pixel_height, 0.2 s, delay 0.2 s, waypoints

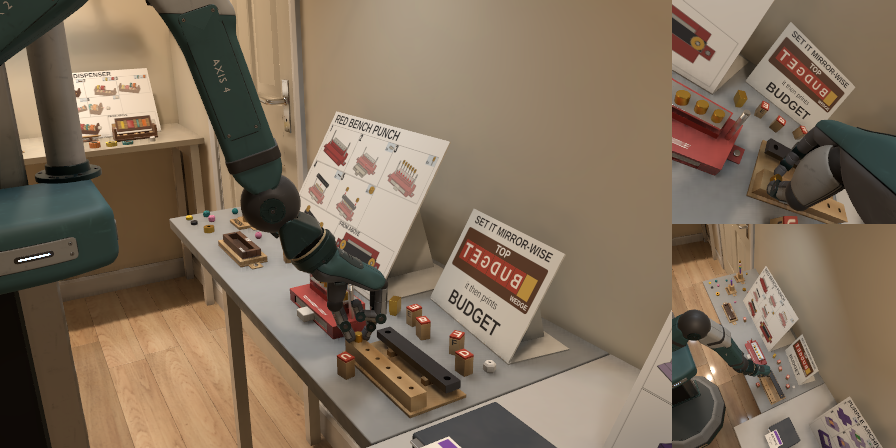R 19 433 791, 0 100 0, 99 0 17, 0, tips 15 36 124, 16 57 125, 7 44 70. Base. Camera 474, -1 32 95, 100 3 0

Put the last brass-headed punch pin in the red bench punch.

R357324054500499500501t501510497i501491497m500500496 B500500500
